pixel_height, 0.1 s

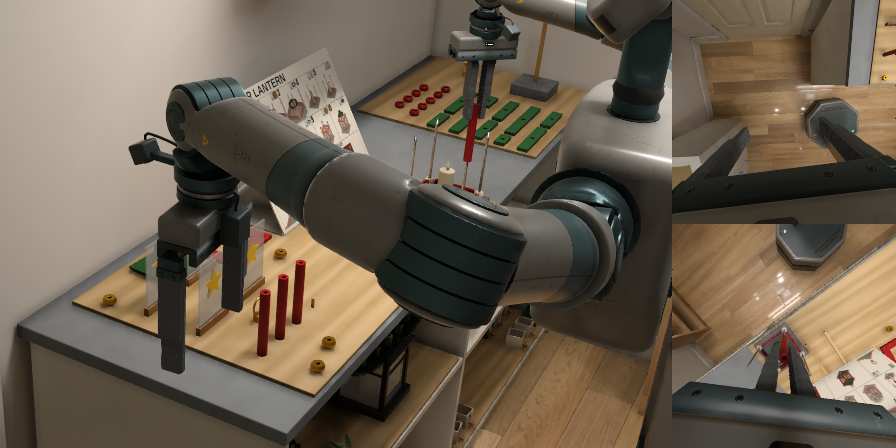R 344 792 2038, 0 100 0, -95 1 -31, 17. L -96 676 1012, 0 100 0, 38 0 93, 128. Base. Camera 1068, 4 47 88, 100 -8 0

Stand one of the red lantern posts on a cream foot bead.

R470130233500500501495 L203328392 B500500500
